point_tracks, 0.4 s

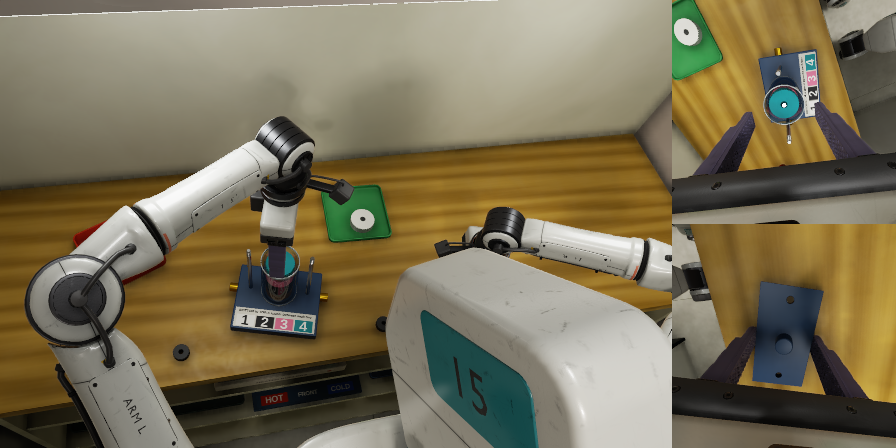R 247 145 1096, -10 52 85, 8 -84 53, 76. L -93 37 902, -10 52 85, -8 84 -53, 85. Camera 990, 11 -52 -85
0: (474.8, 267.3, 0.995)
1: (456.9, 315.8, 1.071)
2: (454.8, 272.9, 1.122)
10: (281.3, 205.9, 0.801)
11: (275.6, 273.2, 0.874)
12: (283.9, 219.0, 0.930)

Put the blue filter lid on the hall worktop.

0: (475.0, 267.3, 0.995)
1: (457.1, 319.8, 1.066)
2: (454.7, 269.3, 1.126)
10: (281.2, 214.3, 0.819)
11: (275.6, 279.5, 0.892)
12: (283.7, 226.0, 0.948)
